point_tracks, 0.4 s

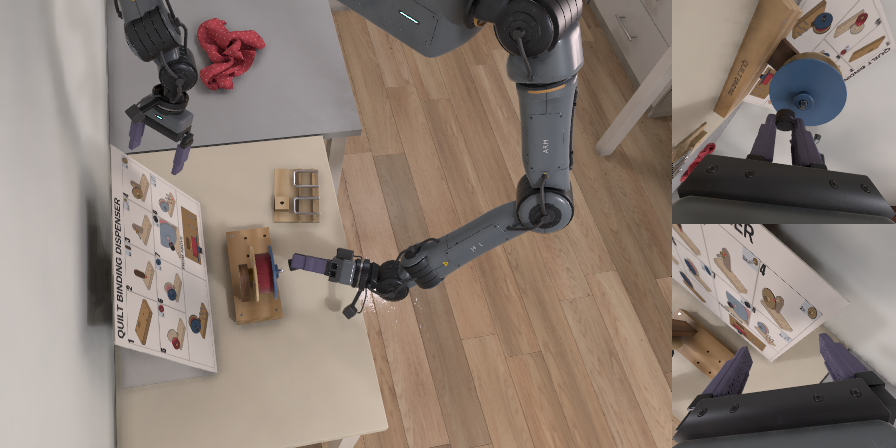R -371 -143 1275, -36 70 61, -86 -51 7, 94. L -81 80 1327, -98 -20 3, -3 0 -100, 25. Base. Camera 1299, 9 -49 -87
0: (166.8, 106.1, 1.202)
1: (178.7, 167.6, 1.271)
2: (132.3, 140.1, 1.279)
10: (351.8, 271.4, 1.323)
11: (296.1, 260.7, 1.305)
12: (298.1, 259.4, 1.349)
base: (0.000, 0.000, 0.000)

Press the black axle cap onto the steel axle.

10: (350.3, 280.0, 1.324)
11: (296.9, 264.1, 1.302)
12: (296.2, 264.6, 1.322)
